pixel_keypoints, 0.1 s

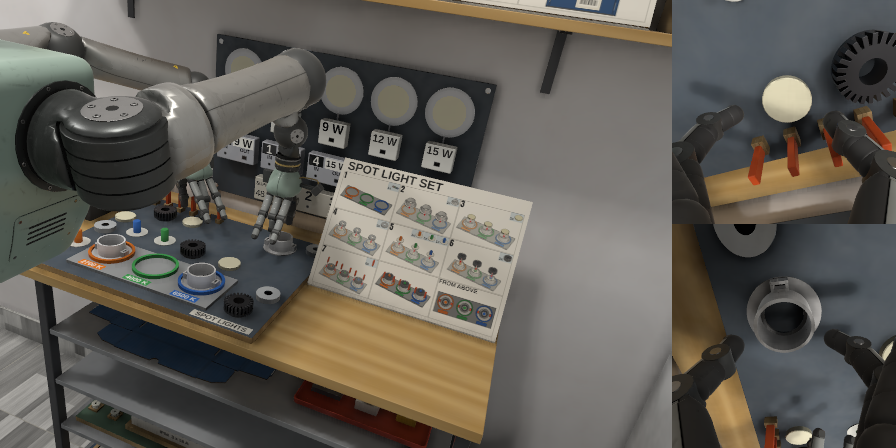R -132 3 1276, -13 90 41, -34 35 -87, 66, tips 0 -43 145, 23 96 135, 0 41 147, -23 96 135. L -364 -42 1338, -12 91 40, -70 -36 61, 66, tips 0 42 145, 23 -103 129, 0 -41 147, -23 -103 129. Base. Camera 626, 13 -90 -41

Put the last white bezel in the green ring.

R450432500453491503436512498t500500500i500504496m500500500r500504496 L358408501348466503367485499t500500500i500500500m500500500 B500500500
